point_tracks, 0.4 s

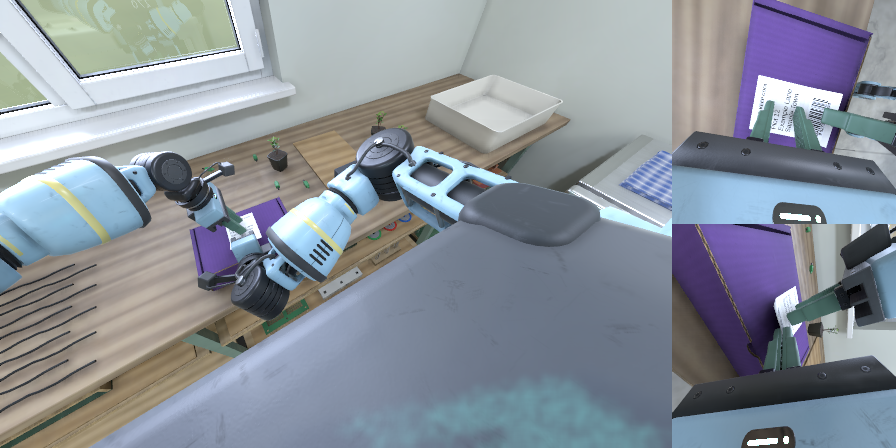R -213 43 547, -43 -35 84, -22 -86 -46, 0. L -252 2 578, 30 46 84, 48 68 -55, 28. Base. Head -32 53. Camera 558, 0 -60 -80
0: (253.8, 265.3, 0.447)
1: (249.4, 243.9, 0.552)
2: (246.1, 237.2, 0.543)
10: (200.1, 198.0, 0.478)
11: (239.7, 230.2, 0.565)
12: (235.2, 217.4, 0.591)
base: (0.000, 0.000, 0.000)
head: (-0.555, 0.928)

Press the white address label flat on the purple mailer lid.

0: (252.0, 262.4, 0.442)
1: (249.1, 243.7, 0.551)
2: (243.7, 232.4, 0.535)
10: (203.9, 203.0, 0.486)
11: (241.9, 233.0, 0.577)
12: (237.1, 220.0, 0.601)
